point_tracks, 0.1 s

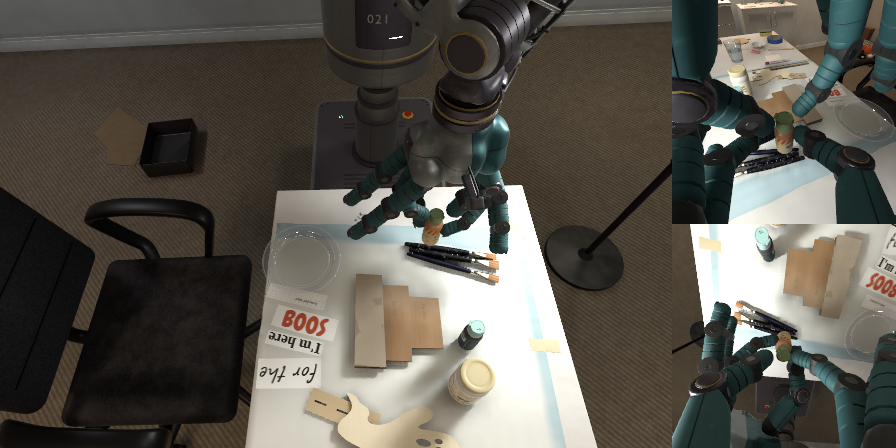R 189 -28 744, 7 53 85, -99 11 1, 31, tips 0 -33 230, 37 157 213, 0 26 232, -37 157 213. L 198 -7 795, -33 94 3, -90 -33 27, 26, tips 0 29 231, 37 -125 232, 0 -25 233, -37 -125 232. Camera 808, -6 -53 -84
0: (447.8, 165.8, 0.643)
1: (450.3, 206.3, 0.744)
2: (423.1, 209.3, 0.745)
3: (0.000, -0.033, 0.230)
4: (0.037, 0.157, 0.213)
5: (0.000, 0.026, 0.232)
6: (-0.037, 0.157, 0.213)
10: (455.6, 162.0, 0.792)
11: (423.7, 215.6, 0.802)
12: (446.3, 223.2, 0.789)
13: (0.000, 0.029, 0.231)
14: (0.037, -0.125, 0.232)
15: (0.000, -0.025, 0.233)
16: (-0.037, -0.125, 0.232)

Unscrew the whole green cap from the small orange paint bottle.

0: (446.6, 170.6, 0.654)
1: (449.2, 210.0, 0.755)
2: (422.6, 213.0, 0.756)
3: (0.000, -0.032, 0.230)
4: (0.037, 0.160, 0.210)
5: (0.000, 0.029, 0.233)
6: (-0.037, 0.160, 0.210)
10: (455.6, 161.9, 0.792)
11: (427.2, 216.6, 0.799)
12: (442.7, 221.8, 0.791)
13: (0.000, 0.009, 0.224)
15: (0.000, 0.004, 0.221)
